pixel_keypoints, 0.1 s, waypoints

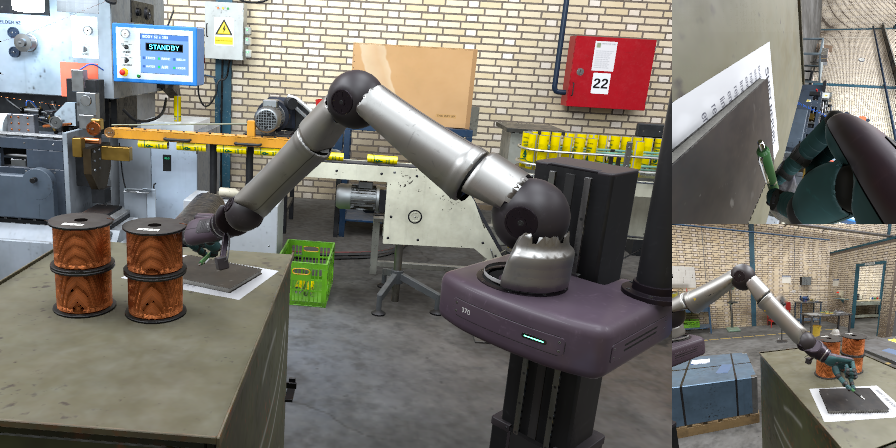R -298 67 1486, 1 45 89, -99 -15 8, 0, tips 14 35 125, 16 53 126, 6 45 63, -10 43 56, -22 41 51. Camera 1564, 6 -96 -26

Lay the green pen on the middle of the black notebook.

R361508500375544500367542500t502508498i501497498m500499503r500499502l501499502
